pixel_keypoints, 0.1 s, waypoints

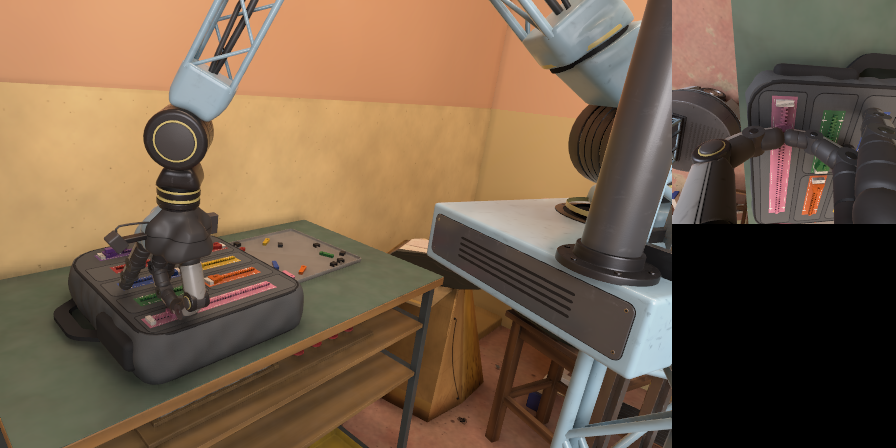R -256 133 713, -16 92 37, -71 -37 60, 0, tips 0 -11 157, 30 108 170, 0 9 160, -30 96 176. Base. Camera 1184, 9 -95 -30

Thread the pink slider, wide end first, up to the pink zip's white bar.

R326526474327634475321625476t500505497i500501499m500489494r500499500 B501500500
